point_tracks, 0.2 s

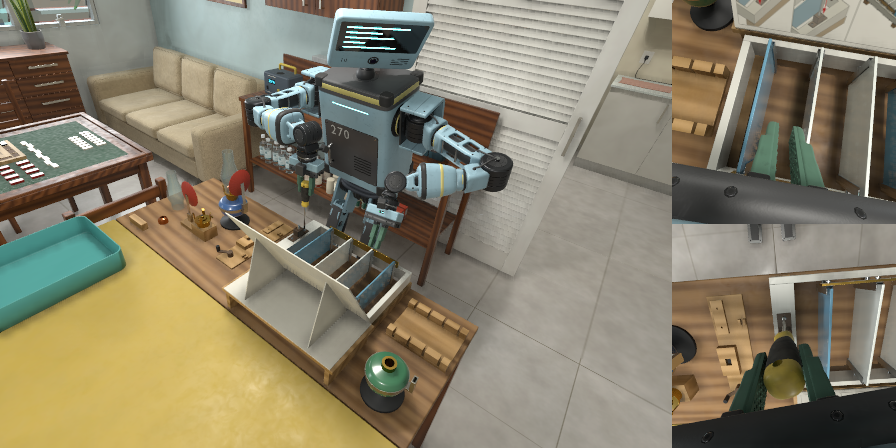R -105 -120 1299, -7 80 59, 87 34 -36, 32. L 124 65 1198, -30 95 10, -78 -31 54, 13. Base. Camera 942, 7 -80 -59
0: (305.9, 157.7, 1.229)
1: (298.7, 186.5, 1.309)
2: (311.3, 191.2, 1.290)
10: (385.3, 207.8, 1.186)
11: (369.2, 241.5, 1.207)
12: (377.9, 245.0, 1.189)
base: (0.000, 0.000, 0.000)

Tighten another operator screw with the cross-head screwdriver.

0: (305.5, 158.2, 1.229)
1: (301.9, 188.8, 1.301)
2: (307.5, 189.6, 1.299)
10: (385.3, 207.8, 1.186)
11: (369.2, 241.4, 1.207)
12: (377.9, 244.9, 1.189)
